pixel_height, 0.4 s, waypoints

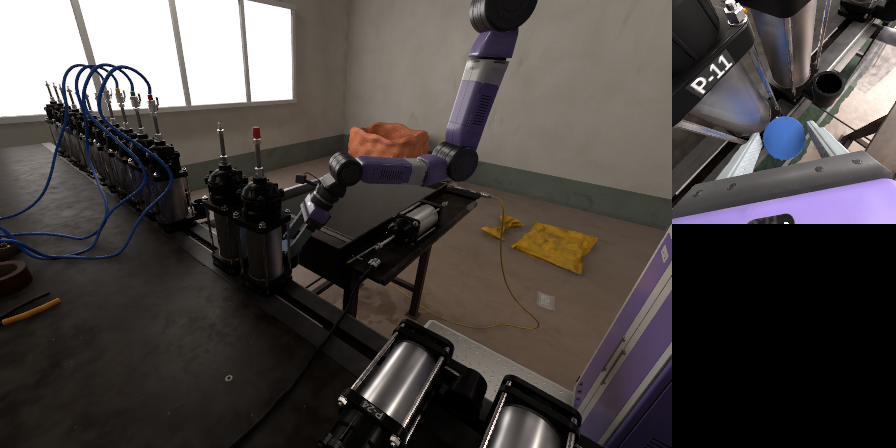R -112 448 748, -56 82 -12, -21 0 98, 77. Camera 527, 2 45 89, 100 -4 0

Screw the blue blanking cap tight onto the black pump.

R289243078500455500500
